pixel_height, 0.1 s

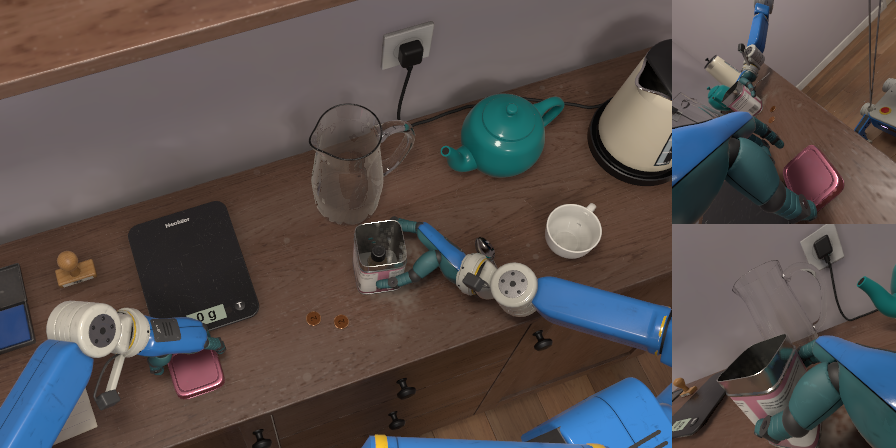R 75 1244 546, -93 34 -15, -16 0 99, 68, tips 15 5 124, 21 88 125, 4 89 125. L -213 1234 379, 0 100 0, -94 0 -33, 55, tips 16 1 125, 15 -94 125, 6 -43 74. Base. Camera 1297, 0 90 44, 100 0 0

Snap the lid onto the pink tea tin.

R378258052500500500485t501517499i499490500m500494499 L189357063500500500506t500504499i503494500m499495522 B500500500
